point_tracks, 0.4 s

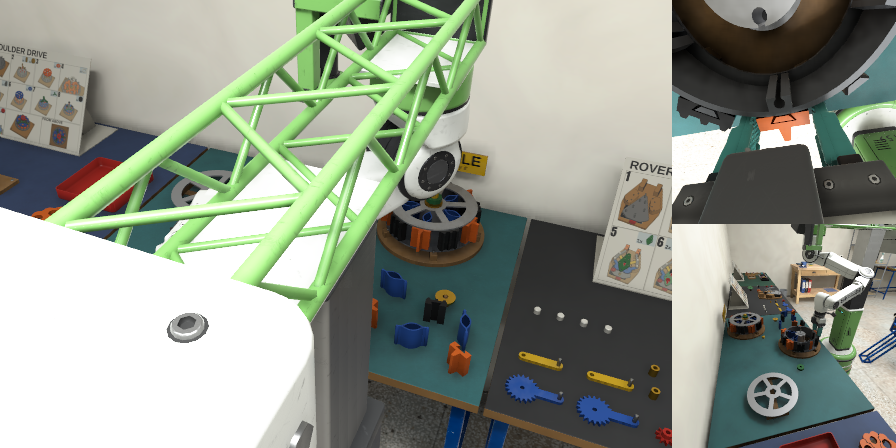R -169 142 1306, 0 80 61, 92 23 -30, 54. Base. Camera 984, 0 -80 -60
0: (252.1, 245.8, 1.233)
1: (241.6, 284.4, 1.317)
2: (272.1, 293.4, 1.295)
base: (0.000, 0.000, 0.000)

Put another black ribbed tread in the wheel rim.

0: (250.4, 231.0, 1.211)
1: (239.9, 271.3, 1.295)
2: (270.8, 280.2, 1.272)
